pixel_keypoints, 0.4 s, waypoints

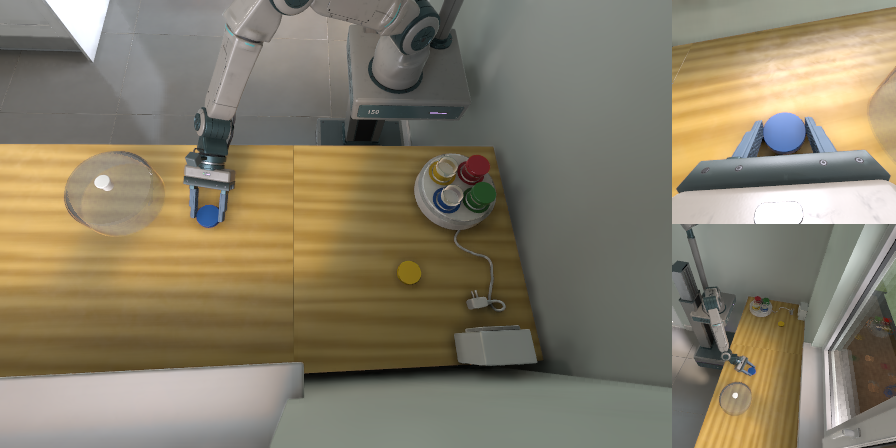R -326 -23 847, -16 96 24, -99 -15 -3, 59. Camera 827, 8 -34 -94

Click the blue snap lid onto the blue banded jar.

R389374368414452380382458372
